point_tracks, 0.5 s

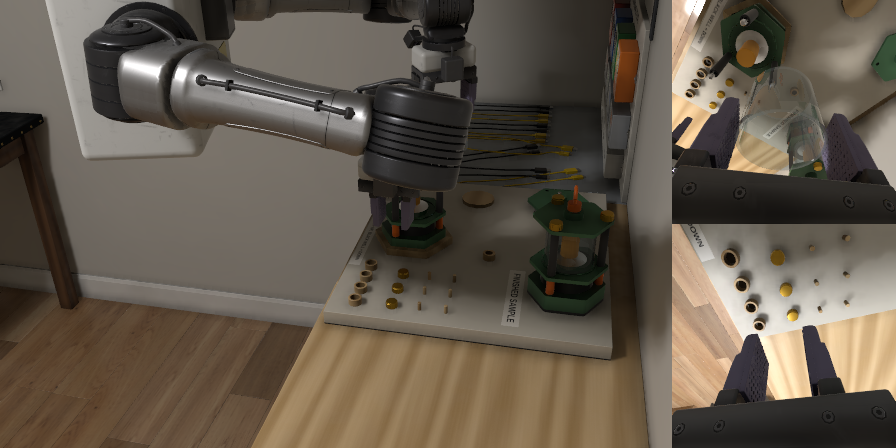R 90 -12 1174, 6 87 49, 94 12 -33, 34. L 182 -200 1270, 7 87 48, 97 -18 19, 74. Base. Camera 728, -6 -87 -48
0: (390.9, 144.6, 1.115)
1: (376.0, 213.2, 1.183)
2: (409.4, 217.3, 1.165)
10: (442.7, 34.5, 1.212)
11: (468.6, 101.0, 1.279)
12: (416.3, 109.2, 1.261)
base: (0.000, 0.000, 0.000)

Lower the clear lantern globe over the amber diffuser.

0: (390.7, 147.0, 1.114)
1: (375.7, 215.6, 1.181)
2: (409.1, 219.7, 1.164)
10: (408.4, 46.2, 1.224)
11: (434.1, 111.8, 1.290)
12: (384.1, 119.3, 1.273)
